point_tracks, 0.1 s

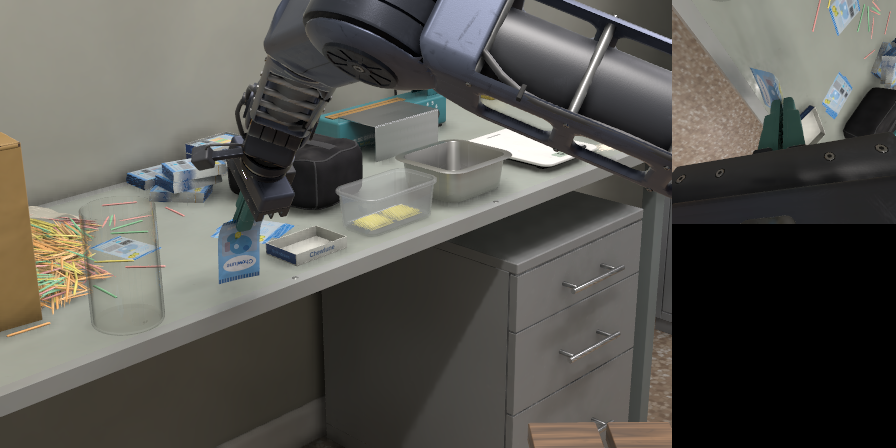R -128 -6 1555, -28 60 75, -41 -78 47, 2. Camera 648, -3 -94 -35
0: (262.5, 163.9, 1.465)
1: (245.4, 225.0, 1.550)
2: (239.5, 212.8, 1.560)

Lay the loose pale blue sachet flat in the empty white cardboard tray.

0: (255.0, 141.9, 1.484)
1: (252.1, 207.2, 1.569)
2: (249.2, 194.9, 1.583)
